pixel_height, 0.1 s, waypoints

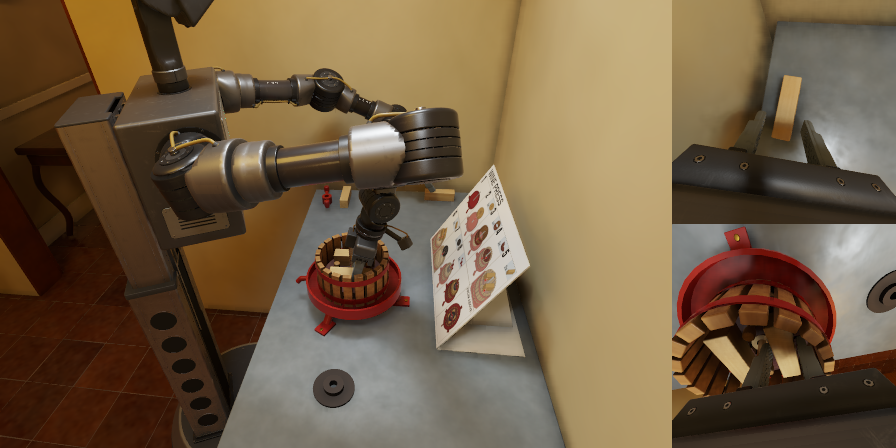R 7 651 739, -26 96 4, -15 0 -99, 34. L 294 715 1259, 50 86 10, -19 22 -96, 50. Base. Camera 783, -4 57 82, 100 7 0

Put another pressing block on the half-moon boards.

R355256179501501500500 L431188044 B500500500
